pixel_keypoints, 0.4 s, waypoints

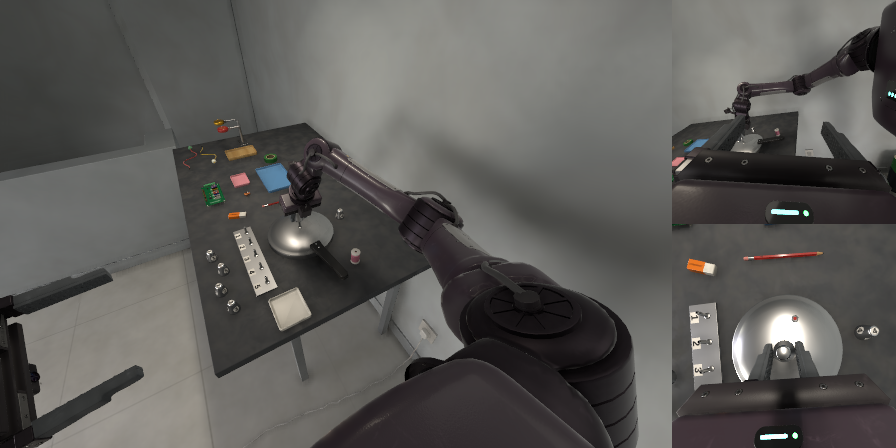R -119 -26 815, -20 41 89, 89 -31 34, 31. L -241 108 275, 78 -37 51, 58 73 -36, 110. Camera 621, 0 -73 -68

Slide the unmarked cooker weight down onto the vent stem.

R466462508459491514465488501 L119770500292735500260576500
